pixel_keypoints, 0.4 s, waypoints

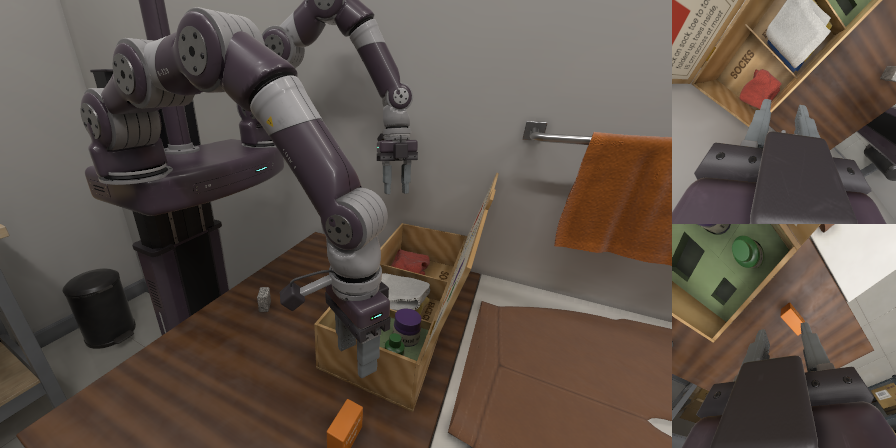R 31 196 483, 4 90 42, 49 35 -80, 47. L 158 -92 833, 3 98 21, -100 5 -7, 37. Base. Camera 532, -1 -91 -41

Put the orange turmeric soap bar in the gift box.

R511664495492740473530773511 L559376500
